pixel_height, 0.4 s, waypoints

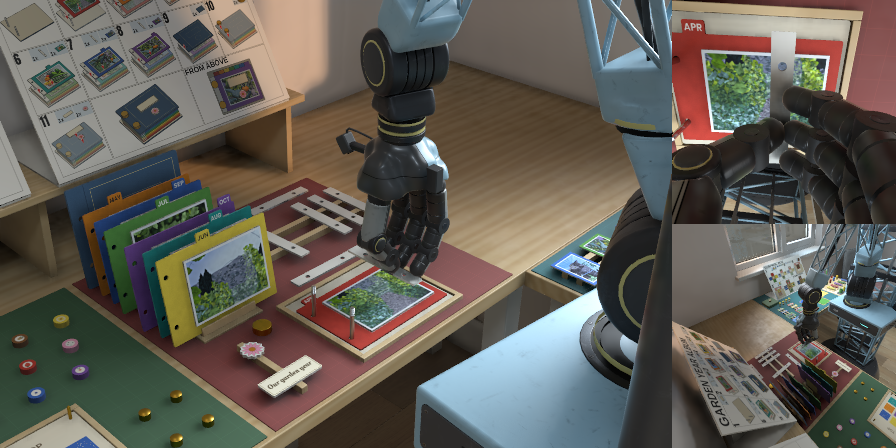R 80 674 1076, 0 100 1, 71 0 71, 0, tips 0 -11 176, 30 7 178, 0 8 178, -30 7 178. Camera 747, 0 50 86, 100 0 0

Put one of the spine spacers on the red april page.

R354276084499500500500t500509496i500495498m500494498r500495498
